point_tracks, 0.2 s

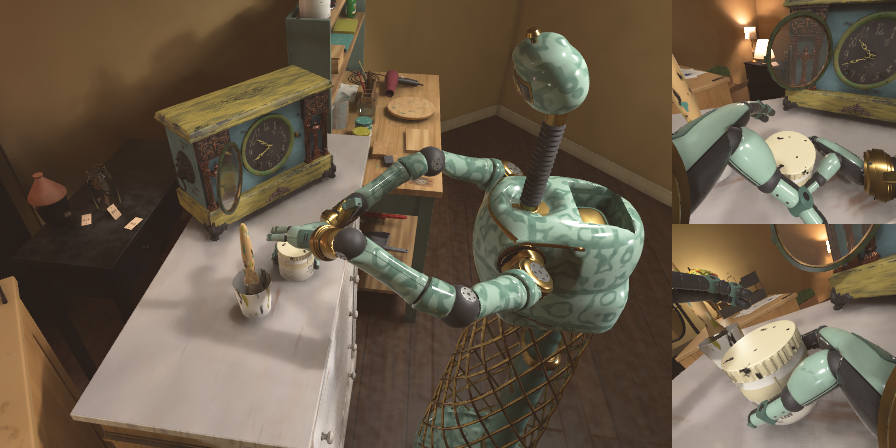R -88 82 1052, -23 84 -49, -97 -15 19, 81, tips 13 -8 104, 18 87 105, 3 87 105. L -62 28 992, 6 10 99, 99 10 -7, 81, tips 13 30 90, 18 -107 93, 3 -108 93. Camera 760, 0 -77 -64
0: (308.7, 214.7, 1.110)
1: (316.9, 264.1, 1.042)
2: (273.2, 256.7, 1.062)
3: (0.013, -0.008, 0.104)
4: (0.018, 0.087, 0.105)
5: (0.003, 0.087, 0.105)
10: (297.2, 232.2, 0.873)
11: (329.1, 239.2, 0.989)
12: (281.1, 234.2, 0.996)
13: (0.013, 0.030, 0.090)
14: (0.018, -0.107, 0.093)
15: (0.003, -0.108, 0.093)

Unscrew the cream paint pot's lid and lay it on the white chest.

0: (308.7, 214.8, 1.110)
1: (311.8, 263.3, 1.044)
2: (278.1, 257.5, 1.059)
3: (0.013, -0.001, 0.105)
4: (0.018, 0.088, 0.105)
5: (0.003, 0.076, 0.105)
10: (297.3, 232.2, 0.873)
11: (329.1, 239.2, 0.989)
12: (281.1, 234.2, 0.996)
13: (0.013, 0.019, 0.099)
14: (0.018, -0.095, 0.102)
15: (0.003, -0.097, 0.102)
